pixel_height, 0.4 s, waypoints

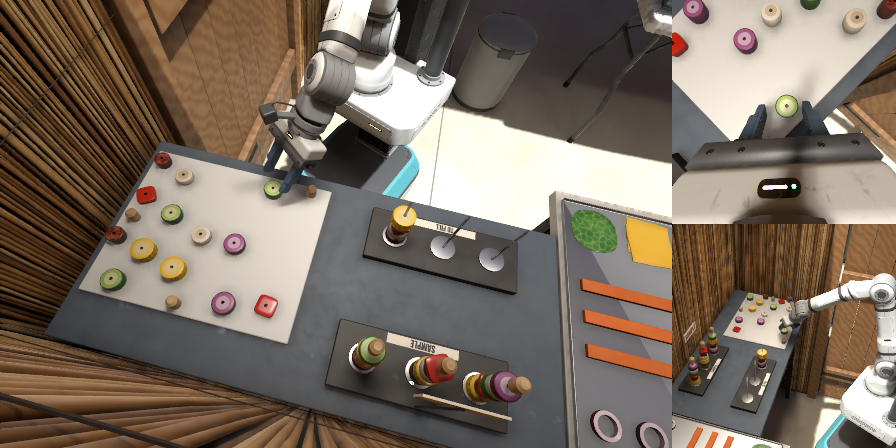R -82 600 405, -44 85 -31, -57 0 82, 51. Camera 665, 6 89 45, 100 -6 0

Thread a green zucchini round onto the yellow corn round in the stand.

R274177061500501500500
